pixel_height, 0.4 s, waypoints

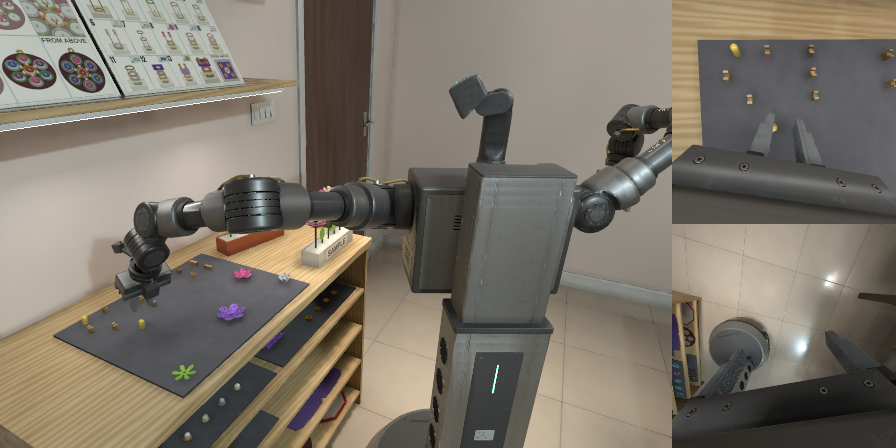R 883 470 1297, 0 100 0, 100 0 1, 110. L -467 584 893, -33 89 32, 69 -1 73, 27. Base. Camera 654, 0 38 92, 100 -1 0

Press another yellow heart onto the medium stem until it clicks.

R607207184500500500500 L138309057500499501500 B500500500
